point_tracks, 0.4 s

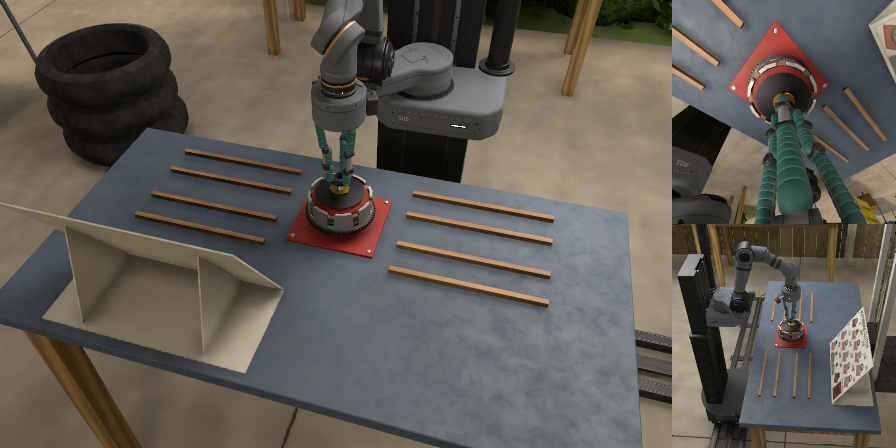R 8 -102 1179, 2 71 70, -37 66 -66, 26. Base. Camera 893, -2 -71 -70
0: (338.2, 124.3, 1.095)
1: (342.9, 166.5, 1.194)
2: (334.8, 180.0, 1.164)
base: (0.000, 0.000, 0.000)

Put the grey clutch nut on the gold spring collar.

0: (338.4, 128.3, 1.099)
1: (342.1, 171.3, 1.196)
2: (336.0, 181.7, 1.173)
